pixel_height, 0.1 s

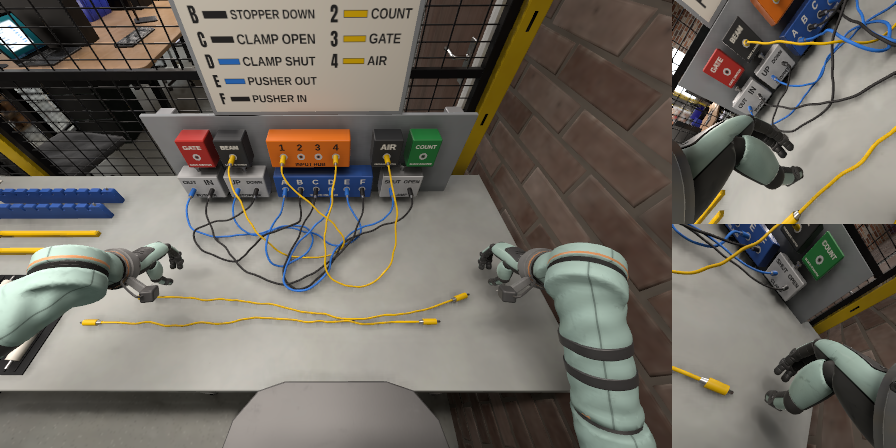R 323 483 246, 5 100 0, -1 0 100, 22, tips 13 22 104, 20 57 105, 5 57 105. L -350 478 246, -6 100 0, -1 0 -100, 23, tips 13 -22 105, 20 -57 105, 5 -57 105. Base. Head 0 45. Camera 552, 0 79 62, 100 1 0

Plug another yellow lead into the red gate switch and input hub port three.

R488272071500500500499t500500500m500500500 L170273073500500500501t500500500i500500500m500500500 B486531500
